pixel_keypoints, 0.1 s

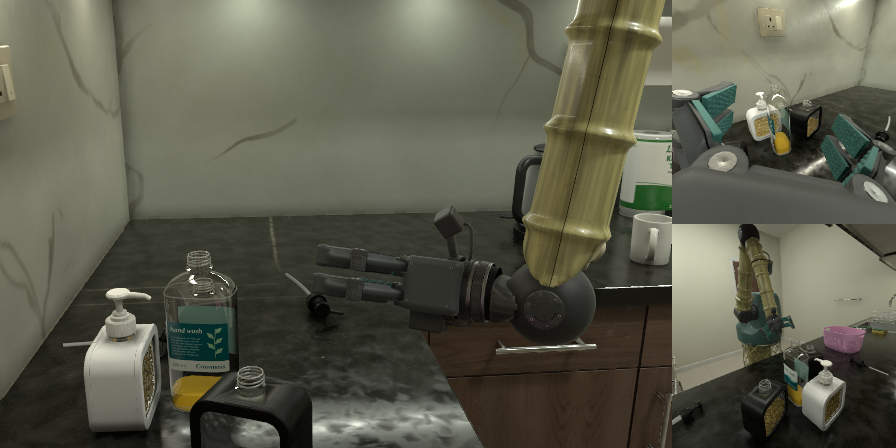R 3 54 756, -91 -10 40, 39 11 91, 112. Camera 455, 0 -96 -27

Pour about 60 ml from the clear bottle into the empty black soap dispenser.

R591600535469589516506574520
